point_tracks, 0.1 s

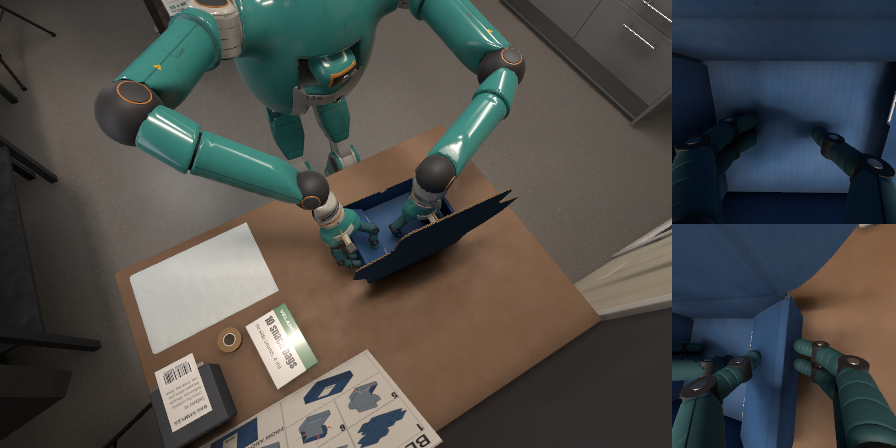R 59 68 792, 45 55 70, -80 60 5, 35, tips 0 -34 146, 12 19 147, -12 18 147. L 191 9 860, 2 44 90, -92 35 -16, 60, tips 0 39 145, 12 -38 146, -12 -38 146. Base. Camera 808, 1 -40 -92
0: (337.0, 223.9, 0.708)
1: (370.1, 245.5, 0.790)
2: (350.8, 259.8, 0.793)
3: (0.000, -0.034, 0.146)
4: (0.012, 0.019, 0.147)
5: (-0.012, 0.018, 0.147)
10: (421.4, 203.1, 0.752)
11: (397.0, 232.5, 0.854)
12: (425.6, 221.0, 0.866)
13: (0.000, 0.039, 0.145)
14: (0.012, -0.038, 0.146)
15: (-0.012, -0.038, 0.146)
base: (0.000, 0.000, 0.000)

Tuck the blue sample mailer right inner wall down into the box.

0: (345.4, 222.2, 0.716)
1: (370.2, 250.8, 0.800)
2: (351.6, 261.7, 0.797)
3: (0.000, -0.032, 0.146)
4: (0.012, 0.015, 0.147)
5: (-0.012, 0.015, 0.147)
10: (421.0, 205.3, 0.767)
11: (395.8, 234.4, 0.867)
12: (424.7, 223.0, 0.881)
13: (0.000, 0.041, 0.145)
15: (-0.012, -0.041, 0.149)
